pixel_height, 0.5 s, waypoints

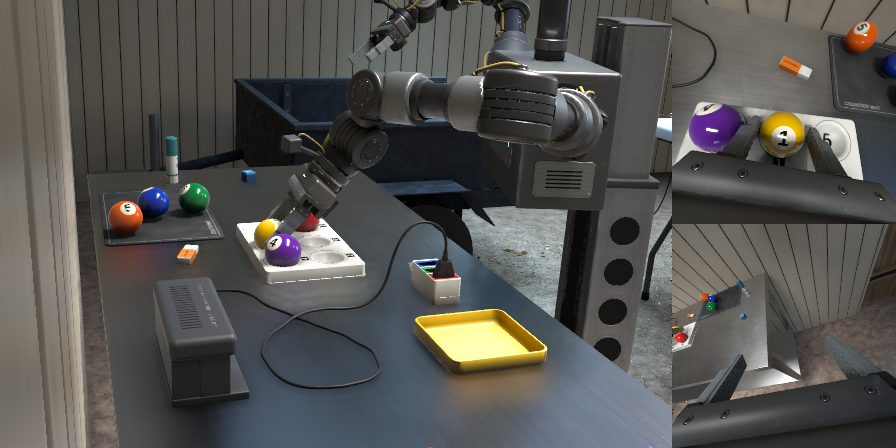R 74 238 2068, -71 61 -36, -32 17 93, 110. L -90 433 1267, -65 75 -13, -20 0 98, 65. Base. Camera 470, 1 31 95, 100 -3 0

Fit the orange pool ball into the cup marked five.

R362056232 L260202085499501502500 B500500500
